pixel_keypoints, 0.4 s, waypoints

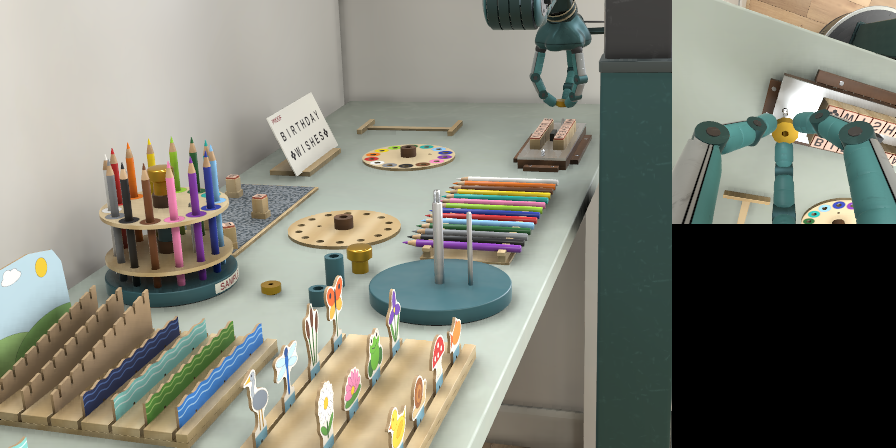R 417 -231 2057, 6 95 31, -55 29 -79, 20, tips 0 -17 152, 16 9 152, -17 10 152. Base. Camera 515, -6 -95 -31

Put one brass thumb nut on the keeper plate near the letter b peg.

R725224501727318499722322505t500508497i491495496m510493494 B500500500
